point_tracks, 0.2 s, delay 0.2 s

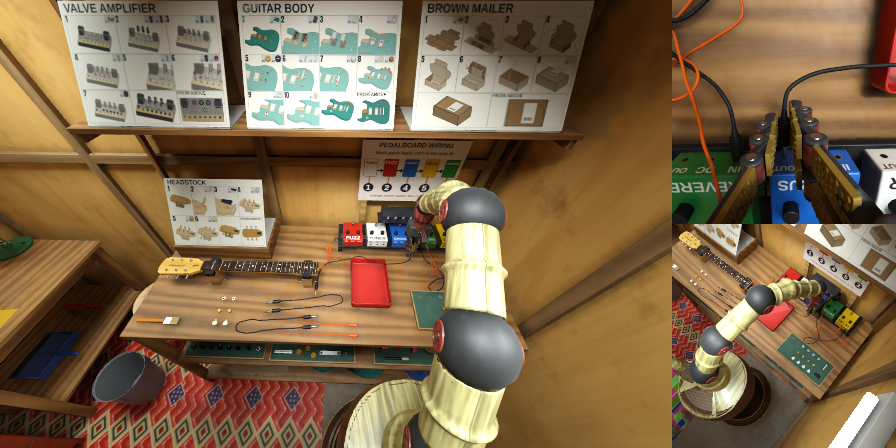R 339 122 1047, 0 70 71, -100 -1 1, 12. Base. Camera 901, 0 -70 -71
0: (416.2, 232.1, 0.962)
1: (413.1, 249.9, 1.047)
2: (406.0, 249.9, 1.047)
base: (0.000, 0.000, 0.000)

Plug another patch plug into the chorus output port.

0: (415.0, 228.6, 0.975)
1: (411.5, 246.4, 1.060)
2: (405.7, 246.4, 1.061)
